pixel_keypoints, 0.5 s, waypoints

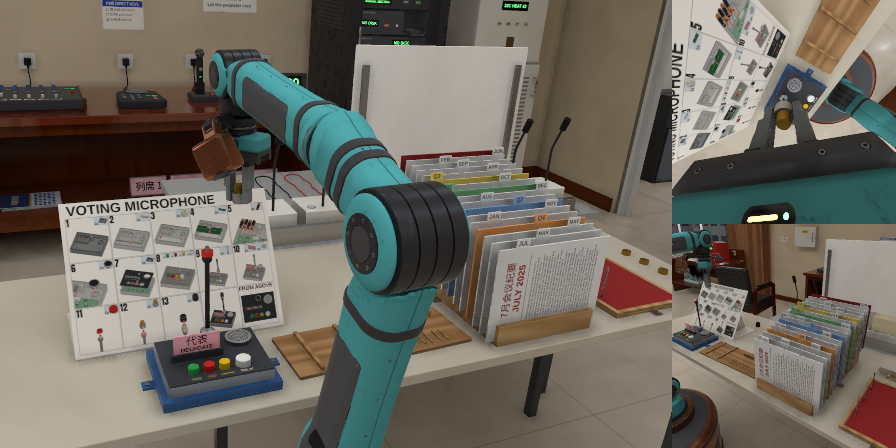R -181 -54 1244, -4 93 36, 91 19 -37, 24. Base. Camera 737, 7 -93 -37

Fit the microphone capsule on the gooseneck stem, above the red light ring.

R371398454362495445383493469 B500500500
